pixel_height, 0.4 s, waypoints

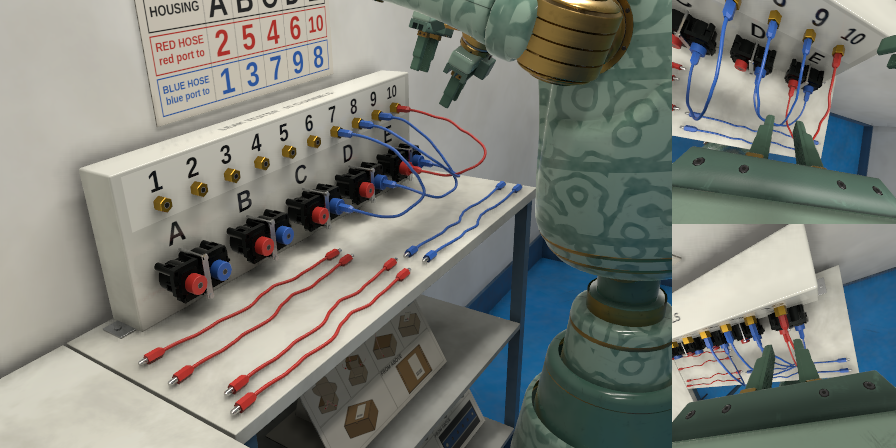R 175 256 1467, -32 95 -5, 63 25 74, 27. L 212 291 1285, -32 86 41, 56 -17 81, 27. Base. Camera 554, -3 40 92, 100 6 0

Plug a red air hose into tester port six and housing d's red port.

R438095247508549496500 L419135220494449502500 B500500500
